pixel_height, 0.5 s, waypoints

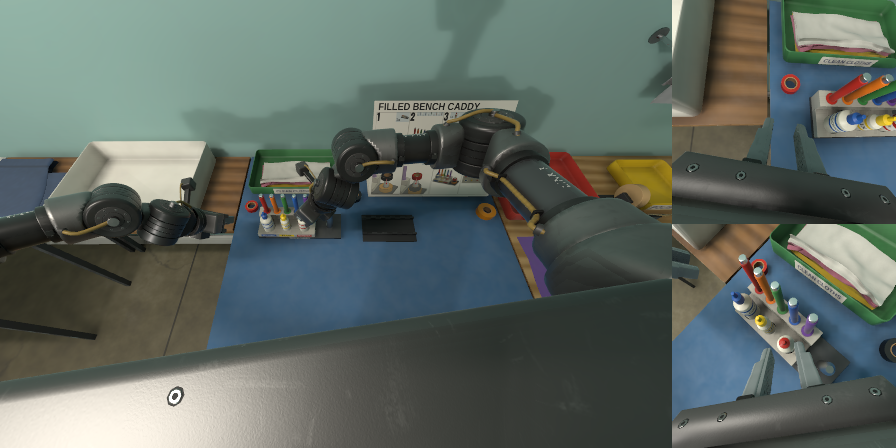R -84 573 379, -41 86 29, 58 0 81, 28. L -317 597 374, 13 82 56, 98 -1 -22, 28. Camera 703, 0 86 51, 100 0 0

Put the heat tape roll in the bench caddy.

R319210142500508500540
